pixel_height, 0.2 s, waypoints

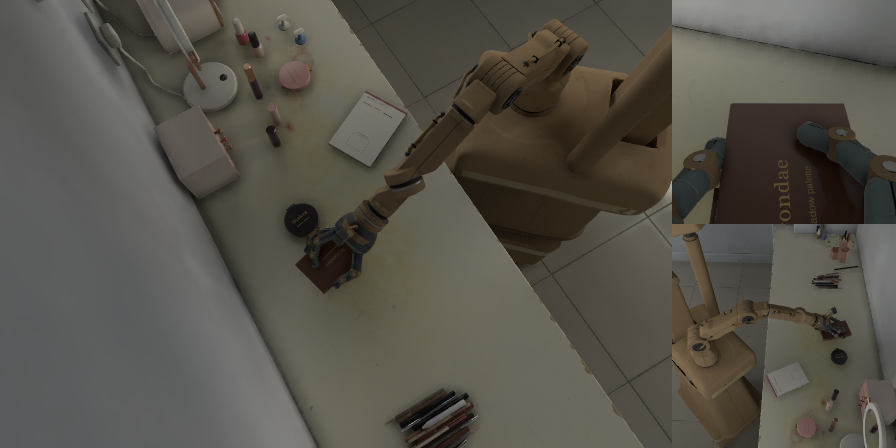R -92 922 193, -65 52 -55, -68 -10 72, 55, tips 0 -39 122, 10 14 120, -10 47 123. Camera 982, -7 95 29, 100 8 0

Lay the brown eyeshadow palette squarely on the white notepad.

R327251062500499500485t500523496i500501500m500468497
